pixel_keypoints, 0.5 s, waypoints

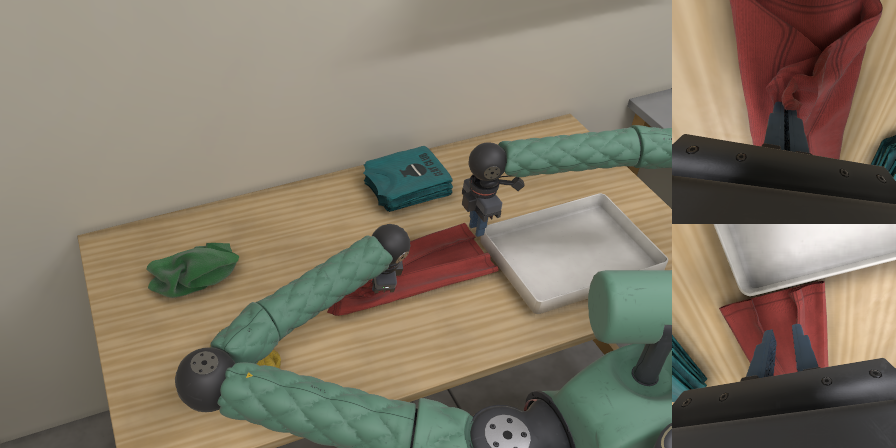R 351 8 1859, 1 73 69, 35 64 -68, 22. L 99 148 1816, -10 50 86, -10 -87 49, 3. Base. Camera 1389, -1 -73 -68

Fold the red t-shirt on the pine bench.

R645449500 L553585490541597494542605498 B500500500
